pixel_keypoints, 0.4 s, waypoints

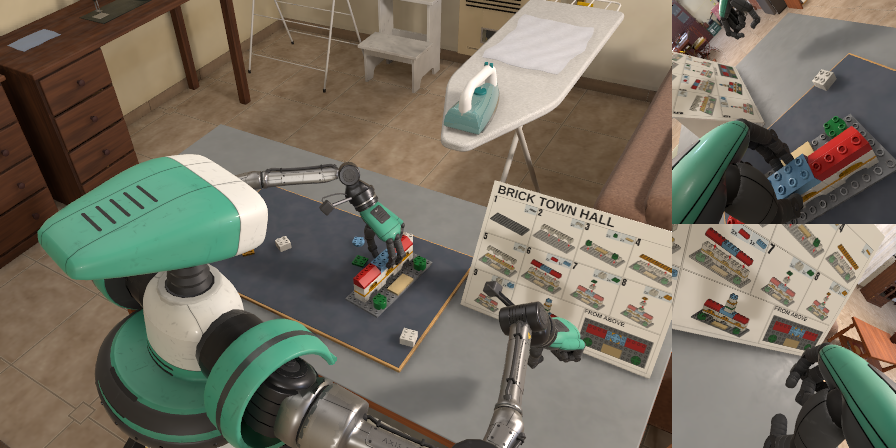R 415 261 1271, 8 76 65, 88 -36 32, 19, tips 17 23 106, 17 70 108, 6 43 74, -10 40 66, -21 39 60. L 113 81 1554, 8 77 64, -74 -38 55, 31, tips 15 -23 124, 24 -69 125, 6 -69 125, -10 -43 56, -22 -42 51. Base. Camera 1148, -8 -76 -64

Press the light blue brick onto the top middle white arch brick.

R719637500702705500719691501t500499500i500501500m500500501r500500500l500500500 L535473494527524497548541492t500504500i500492500m500491500r500502505l501503504 B500500500
